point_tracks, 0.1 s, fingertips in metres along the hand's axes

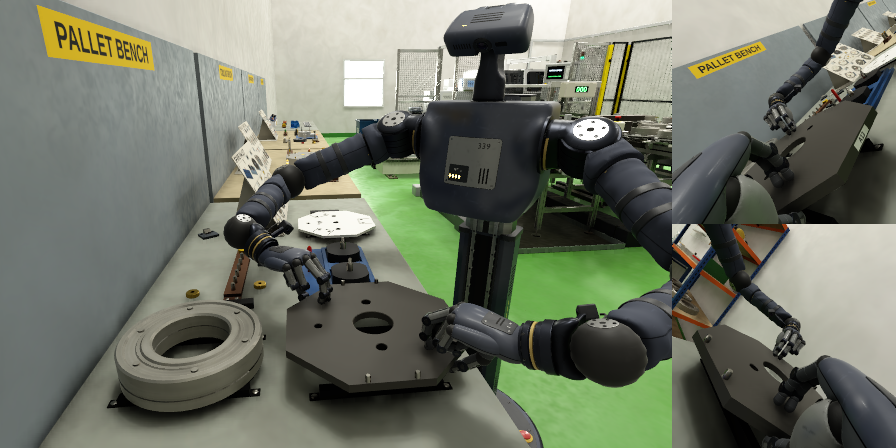R -35 145 764, 46 89 -8, 63 -39 -67, 30, tips 16 20 124, 23 65 124, 6 65 122, -10 43 56, -22 42 51. L 163 195 611, -45 66 61, 64 71 -29, 30, tips 16 -20 124, 23 -65 124, 6 -66 122, -10 -43 56, -22 -42 51. Base. Camera 463, 0 -95 -32
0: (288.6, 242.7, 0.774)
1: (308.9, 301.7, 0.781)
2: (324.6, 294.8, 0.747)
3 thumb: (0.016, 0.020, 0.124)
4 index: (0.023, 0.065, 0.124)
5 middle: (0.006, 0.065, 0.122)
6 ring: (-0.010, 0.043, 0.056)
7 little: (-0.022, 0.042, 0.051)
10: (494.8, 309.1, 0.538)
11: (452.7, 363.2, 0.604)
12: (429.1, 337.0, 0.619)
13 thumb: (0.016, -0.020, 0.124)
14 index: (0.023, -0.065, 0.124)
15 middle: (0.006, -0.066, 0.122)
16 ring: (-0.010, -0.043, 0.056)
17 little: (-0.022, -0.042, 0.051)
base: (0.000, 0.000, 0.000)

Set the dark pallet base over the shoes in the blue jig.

0: (290.1, 221.1, 0.775)
1: (312.1, 279.1, 0.778)
2: (323.2, 273.8, 0.755)
3 thumb: (0.018, 0.051, 0.114)
4 index: (0.023, 0.062, 0.123)
5 middle: (0.006, 0.063, 0.122)
7 little: (-0.021, 0.041, 0.051)
10: (488.2, 275.6, 0.546)
11: (444.5, 329.4, 0.614)
12: (428.1, 311.7, 0.624)
13 thumb: (0.018, -0.056, 0.111)
14 index: (0.022, -0.058, 0.122)
15 middle: (0.006, -0.061, 0.121)
16 ring: (-0.011, -0.044, 0.055)
